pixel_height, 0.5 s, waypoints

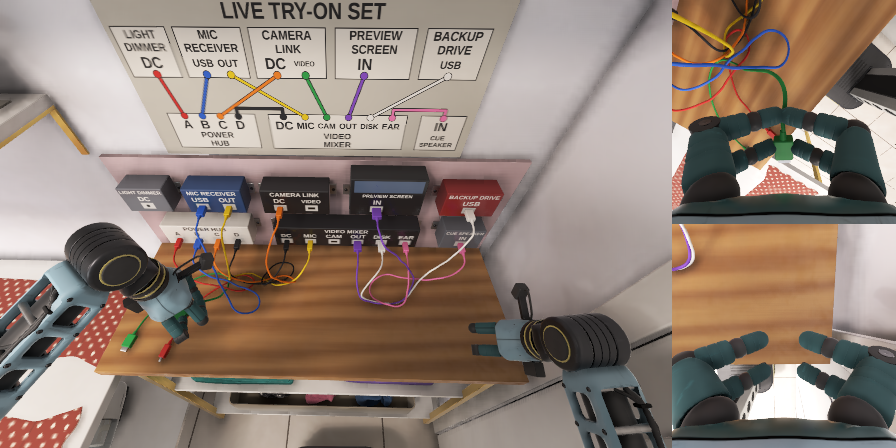R 317 585 209, 1 94 35, 100 0 -2, 26, tips 19 -21 110, 19 21 109, -19 21 109, -19 -21 109. L -266 517 238, 9 99 13, 55 6 -83, 0, tips 19 4 109, 19 -8 110, -19 -15 108, -19 15 108. Base. Head 0 49. Camera 670, 0 75 66, 100 0 0

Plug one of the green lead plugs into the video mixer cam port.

R494338086500500500501t500500500i500500500m500500500r500500500 L250315146509570509500t500489490i500516485m500515488r500486489 B500500500
